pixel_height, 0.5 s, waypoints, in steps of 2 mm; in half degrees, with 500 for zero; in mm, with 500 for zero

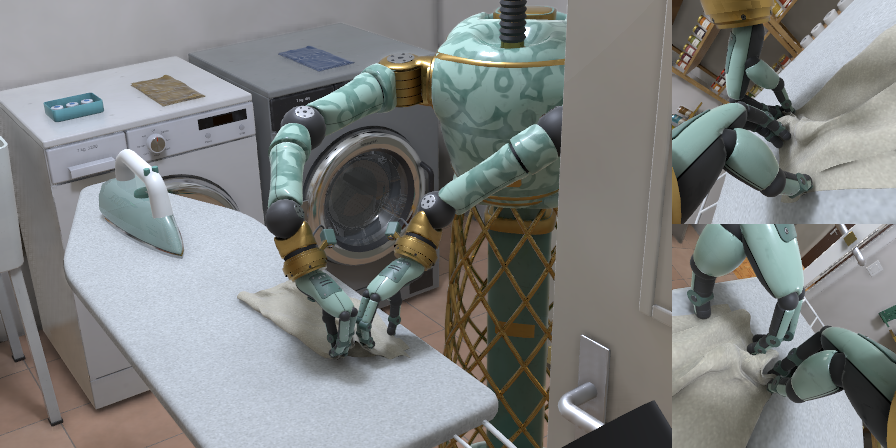R -38 738 1153, -2 100 -6, 63 -4 -78, 0, tips 13 33 104, 19 43 106, 3 37 104. L 21 740 1192, -12 98 -14, 65 19 73, 45, tips 13 -11 104, 18 -68 105, 4 -68 105. Camera 1642, -2 42 91, 100 6 0

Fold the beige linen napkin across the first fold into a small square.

R336348452497500500500t505532482i496474486m502491494 L382338450507509493501t500500500i500501500m500500500
